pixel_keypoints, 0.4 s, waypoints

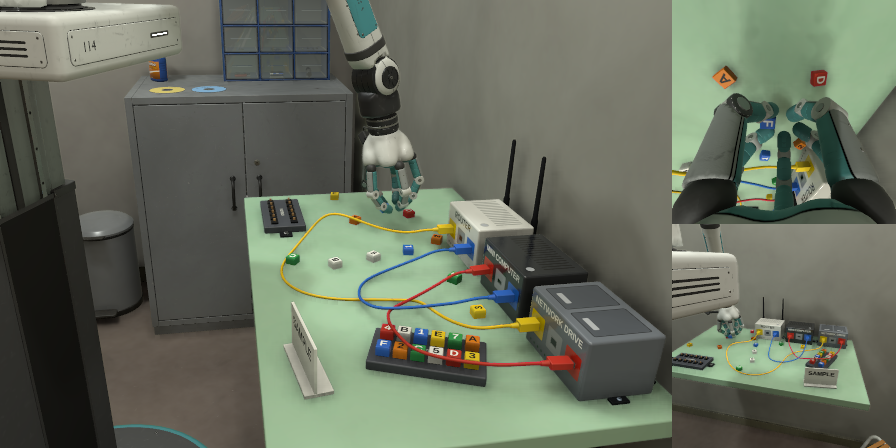R 117 -42 1188, 18 90 39, 84 7 -54, 26, tips 0 -24 145, 18 -6 143, 11 16 143, -11 16 143, -22 -3 145. Base. Camera 472, 1 -92 -39

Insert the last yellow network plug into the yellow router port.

R552369485548457481568456491t500503498i500501500m499500500r500499500l504497499 B500500500
